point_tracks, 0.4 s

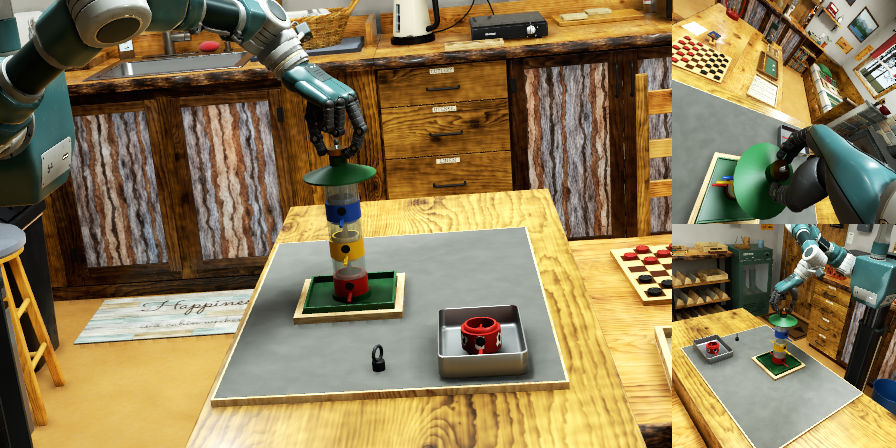R 1 -119 1643, 9 95 29, 89 6 -45, 34, tips 14 22 124, 24 70 126, 6 71 125, -10 41 61, -21 39 55. Base. Camera 644, -10 -95 -30
0: (328.6, 70.3, 1.608)
1: (320.4, 146.3, 1.656)
2: (351.0, 147.1, 1.631)
3: (0.014, 0.022, 0.124)
4: (0.024, 0.070, 0.126)
5: (0.006, 0.071, 0.125)
6: (-0.010, 0.041, 0.061)
7: (-0.021, 0.039, 0.055)
base: (0.000, 0.000, 0.000)

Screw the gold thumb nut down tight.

0: (328.7, 70.4, 1.607)
1: (321.0, 149.4, 1.635)
2: (350.6, 144.1, 1.651)
3: (0.015, 0.025, 0.124)
4: (0.024, 0.067, 0.125)
5: (0.007, 0.068, 0.125)
6: (-0.010, 0.040, 0.066)
7: (-0.021, 0.039, 0.059)
